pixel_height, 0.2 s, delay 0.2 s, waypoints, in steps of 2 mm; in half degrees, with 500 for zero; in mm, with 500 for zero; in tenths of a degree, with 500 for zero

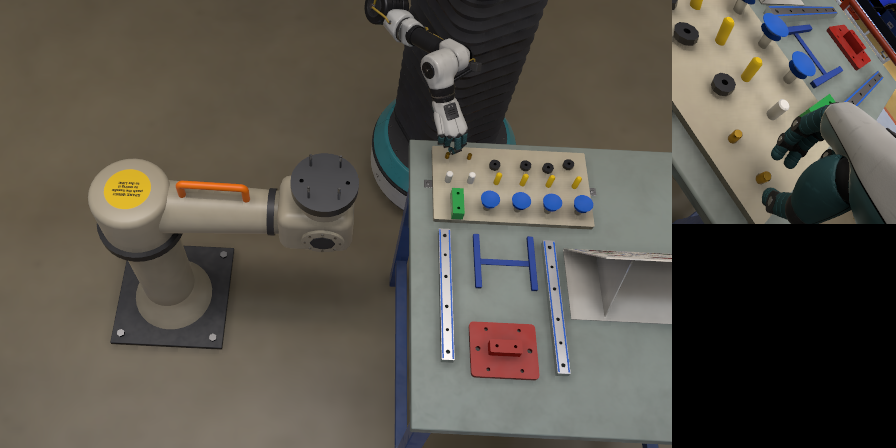R 342 1598 1112, 0 100 -1, 39 -1 -92, 26, tips 15 26 125, 24 67 125, 6 67 125, -10 40 66, -21 39 60. Base. Camera 2524, 2 88 47, 100 -2 0

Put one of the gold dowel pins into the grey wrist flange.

R447152443500501500491t500506499i500496500m500496500r500500500l500500500 B500500500
